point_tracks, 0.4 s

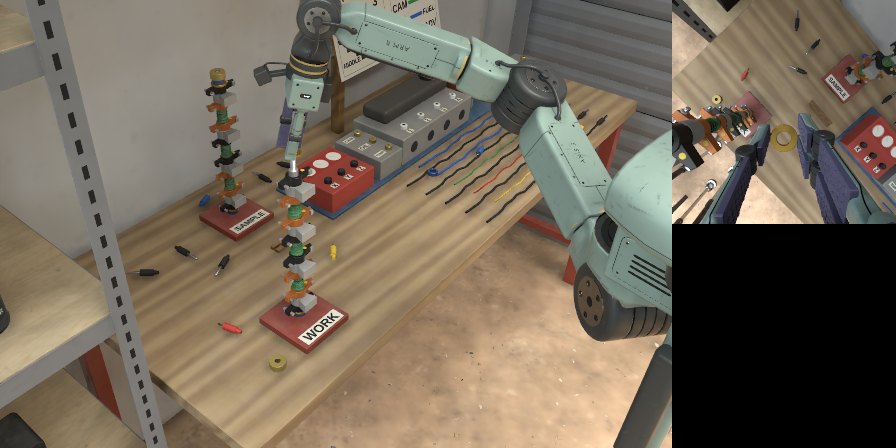R -81 -141 1220, -22 78 59, -11 -62 77, 31. Base. Camera 1674, 0 -79 -61
0: (302.7, 83.6, 1.150)
1: (290.5, 151.7, 1.201)
2: (288.7, 136.5, 1.240)
base: (0.000, 0.000, 0.000)

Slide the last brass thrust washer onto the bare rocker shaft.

0: (305.9, 67.5, 1.041)
1: (291.8, 142.0, 1.095)
2: (292.5, 127.6, 1.130)
